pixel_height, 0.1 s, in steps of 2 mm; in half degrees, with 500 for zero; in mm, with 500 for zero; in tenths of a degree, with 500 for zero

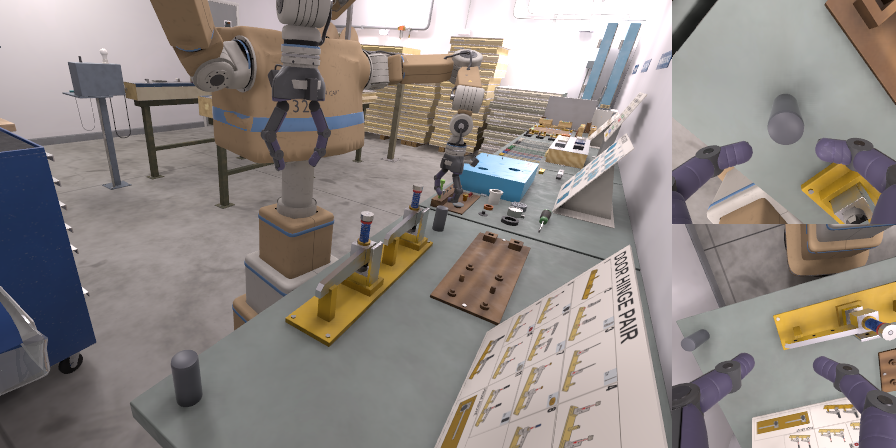R -54 164 605, 0 100 0, 79 0 61, 50, tips 0 -33 146, 0 33 147. L 379 384 1075, -1 100 0, 26 0 -97, 47, tips 0 32 130, 0 -32 131. Base. Camera 1311, 3 42 91, 100 -8 0

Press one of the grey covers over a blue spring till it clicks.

R296159573500500500501t500499499i500500500 L443199461499500500499t500500500i500500500 B500500500
